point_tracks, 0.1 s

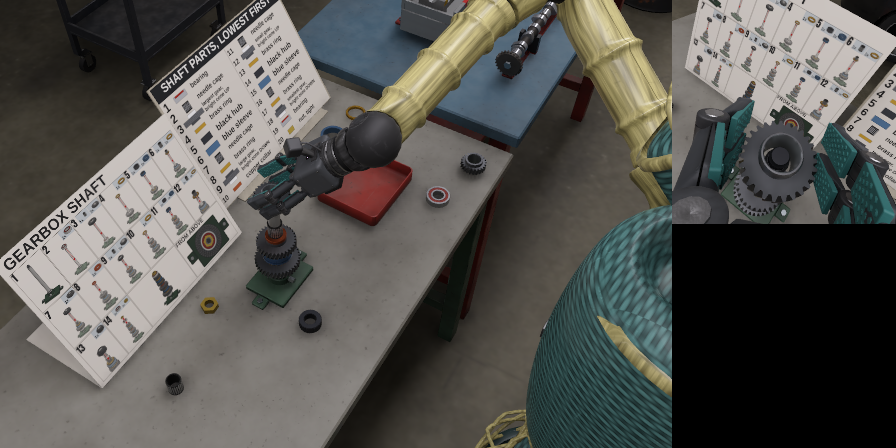R -117 -58 1291, -76 31 57, 16 -76 63, 64. Base. Camera 1223, 0 -64 -77
0: (319.6, 164.4, 1.223)
1: (262.3, 207.4, 1.264)
2: (272.6, 172.1, 1.317)
base: (0.000, 0.000, 0.000)

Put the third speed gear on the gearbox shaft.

0: (320.6, 179.3, 1.249)
1: (265.3, 217.9, 1.295)
2: (273.6, 188.5, 1.339)
